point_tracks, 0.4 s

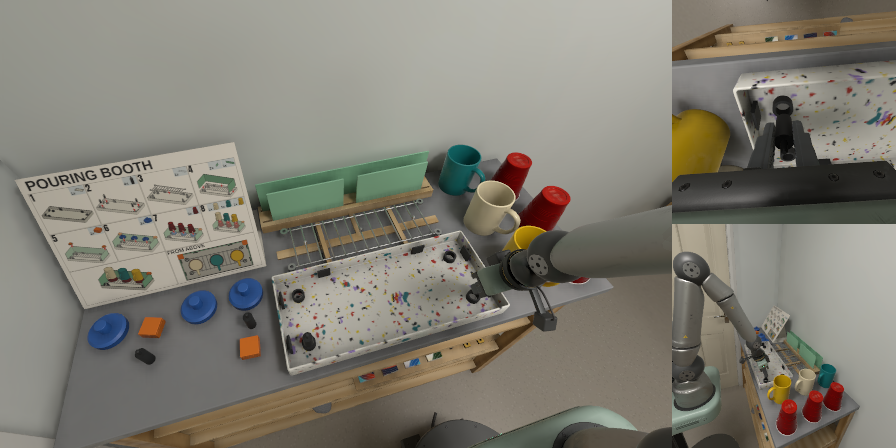R 310 132 676, -7 38 92, -96 22 -16, 19. Base. Camera 682, -1 -62 -78
0: (515.2, 272.0, 0.565)
1: (489.8, 283.2, 0.679)
2: (473.5, 287.9, 0.673)
base: (0.000, 0.000, 0.000)

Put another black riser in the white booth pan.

0: (512.7, 272.0, 0.573)
1: (488.4, 285.8, 0.684)
2: (473.9, 289.9, 0.679)
